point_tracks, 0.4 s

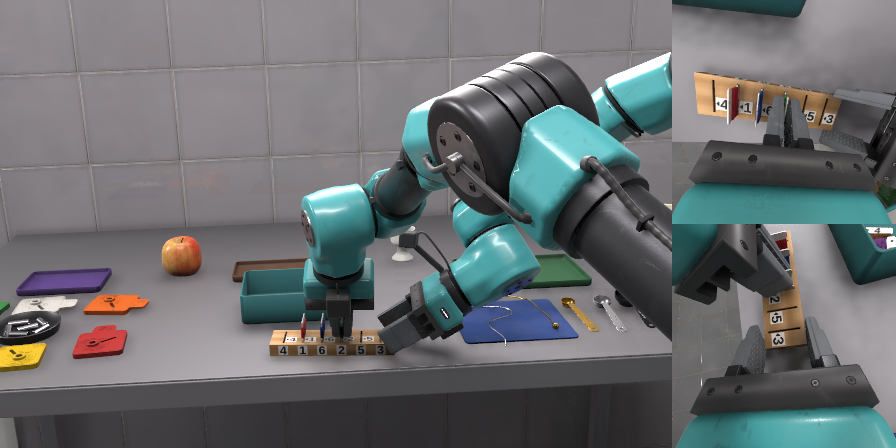R 80 155 1107, -83 53 20, 5 -28 96, 50. L 9 142 1103, 5 77 63, 100 -1 -6, 6. Camera 1351, -3 -96 -28
0: (461.1, 287.2, 1.083)
1: (390.6, 339.7, 1.073)
2: (389.8, 319.8, 1.140)
10: (337.0, 259.4, 1.027)
11: (349.9, 320.8, 1.102)
12: (332.1, 320.9, 1.103)

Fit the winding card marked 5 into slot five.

0: (461.2, 287.0, 1.083)
1: (390.8, 338.7, 1.076)
2: (390.0, 320.5, 1.137)
10: (336.8, 259.3, 1.027)
11: (348.4, 320.8, 1.102)
12: (333.4, 320.8, 1.103)
